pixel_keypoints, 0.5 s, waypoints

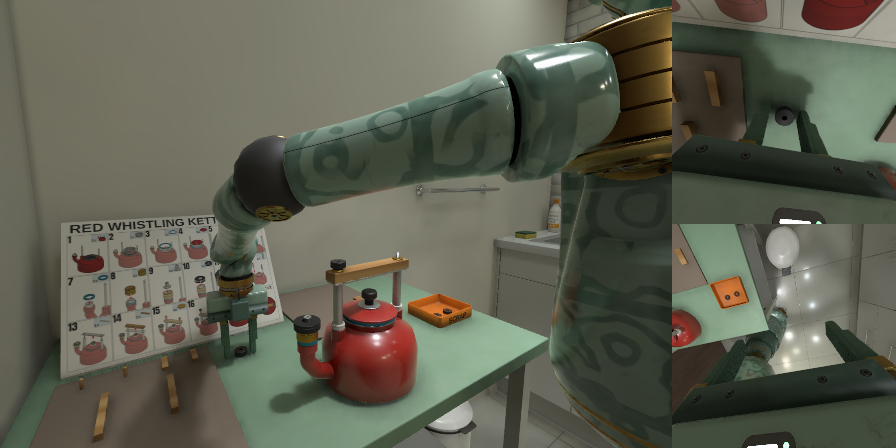R 499 -176 809, -2 99 15, 84 -7 53, 110. L -193 251 612, 1 99 13, 91 -7 42, 38. Base. Camera 345, 0 -99 -13

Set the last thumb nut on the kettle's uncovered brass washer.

R690330500 L402598499417680497391688502
